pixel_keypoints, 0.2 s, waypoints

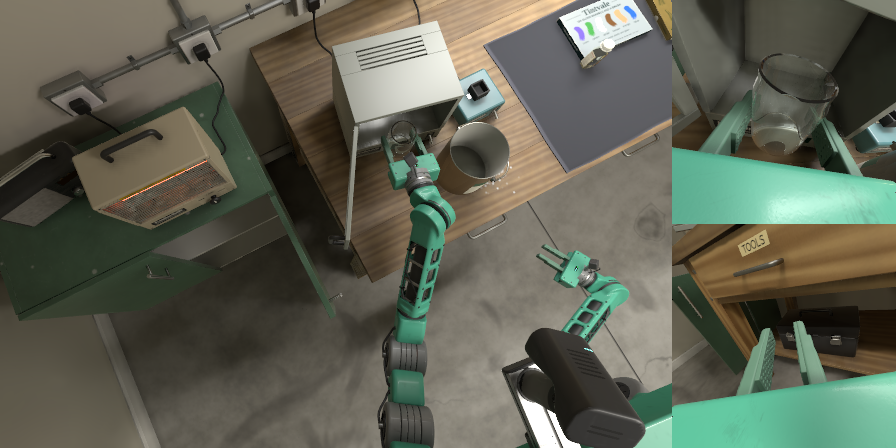R 666 85 1220, -83 -54 15, 56 -81 15, 26. L 158 -223 951, -24 -86 45, 97 -25 5, 67. Base. Camera 1435, 0 -18 -98

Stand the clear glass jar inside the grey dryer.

R735568500698546500705529500 L571402524569343521540353522 B500500500
